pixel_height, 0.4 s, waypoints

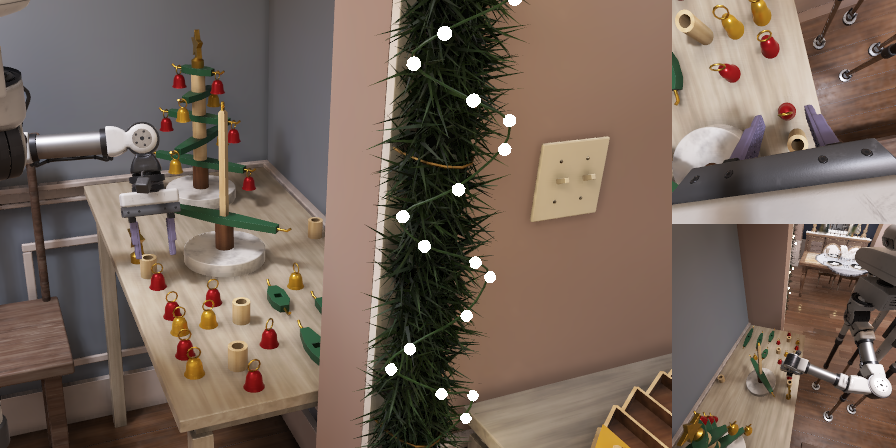R -329 721 1440, 14 93 -35, -93 1 -36, 56. Base. Camera 800, 2 41 91, 100 -4 0

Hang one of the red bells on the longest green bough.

R157278018500500500500 B500500500
